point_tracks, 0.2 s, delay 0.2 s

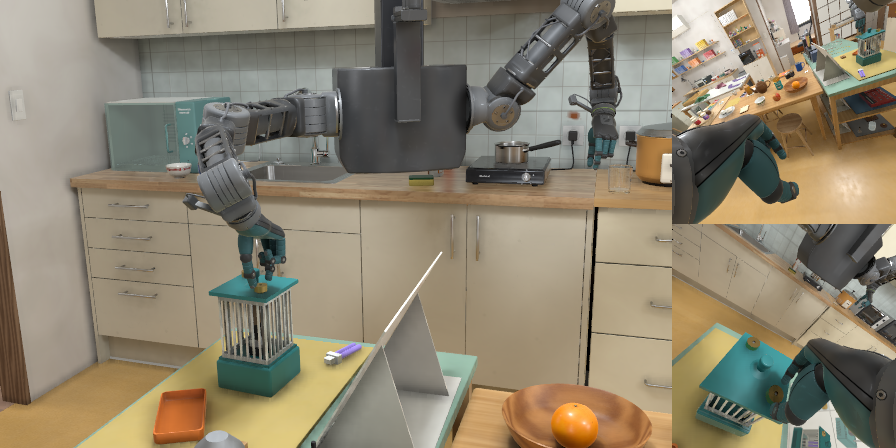R -141 100 1322, 3 97 23, 51 -22 83, 18, tips 16 24 124, 15 70 125, 7 43 74, -10 40 66. L 712 -168 1945, -14 96 24, 6 -23 97, 23, tips 15 -20 124, 15 -73 125, 7 -43 74, -10 -40 66. Base. Camera 644, -3 -97 -23
0: (256.5, 214.0, 1.294)
1: (253.8, 279.0, 1.306)
2: (266.0, 273.4, 1.338)
3: (0.016, 0.024, 0.124)
4: (0.015, 0.070, 0.125)
5: (0.007, 0.043, 0.074)
6: (-0.010, 0.040, 0.066)
10: (602.3, 119.2, 1.916)
11: (590.1, 161.2, 1.966)
12: (594.6, 163.5, 1.924)
13: (0.015, -0.020, 0.124)
14: (0.015, -0.073, 0.125)
15: (0.007, -0.043, 0.074)
16: (-0.010, -0.040, 0.066)
base: (0.000, 0.000, 0.000)

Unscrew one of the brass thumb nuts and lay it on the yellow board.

0: (256.3, 216.2, 1.296)
1: (249.6, 279.1, 1.321)
2: (269.9, 277.4, 1.327)
5: (0.007, 0.044, 0.074)
10: (602.3, 119.2, 1.916)
11: (590.0, 161.3, 1.966)
12: (594.6, 163.5, 1.924)
15: (0.007, -0.043, 0.073)
